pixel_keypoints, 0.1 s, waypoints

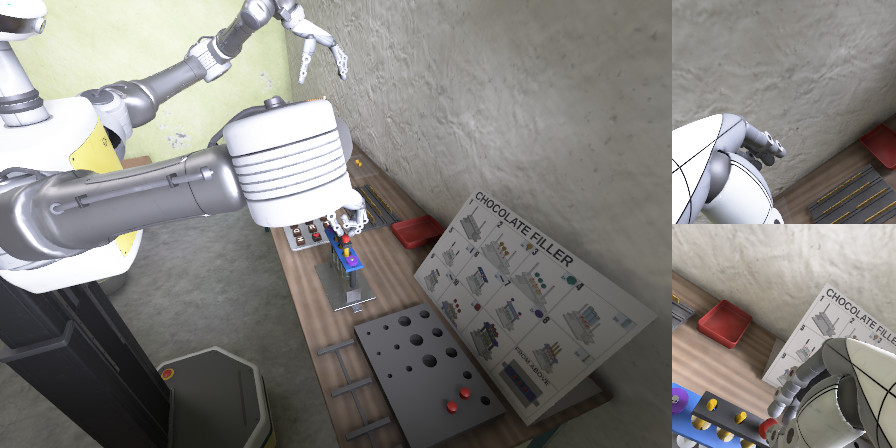R 22 14 786, 4 80 60, 98 -16 14, 6, tips 17 39 134, 26 61 135, 6 62 135, -11 43 71. L -37 -413 927, 4 80 60, -94 23 -25, 104, tips 9 10 133, 25 -112 135, 6 -113 135, -11 -113 131. Base. Camera 697, -4 -80 -60

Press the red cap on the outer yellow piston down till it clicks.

R507442500504509501512506499t500502499i500499500m500498500r500500500 L483207500465284500506276500 B500500501
